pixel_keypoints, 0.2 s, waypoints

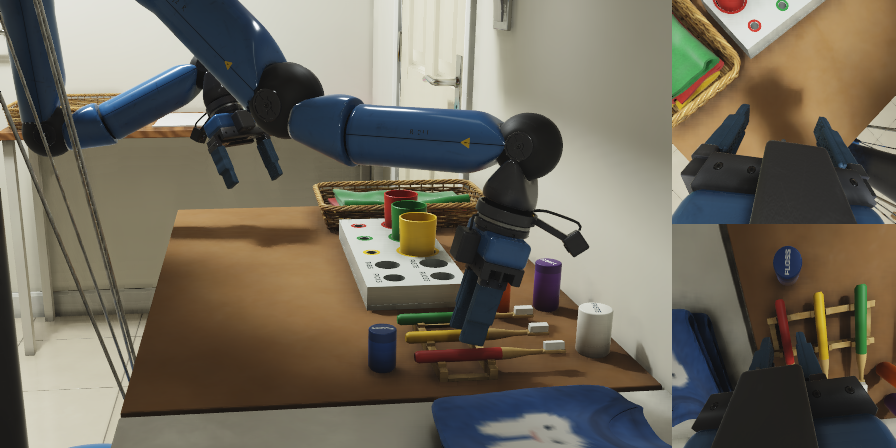R 157 122 997, -26 94 23, -11 -27 96, 34. L -152 -89 1551, 40 90 -17, -71 18 -68, 94. Base. Camera 447, 0 -96 -27

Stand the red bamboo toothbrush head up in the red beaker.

R661516501637670501625643501 L393345501393437501441423501 B500500500
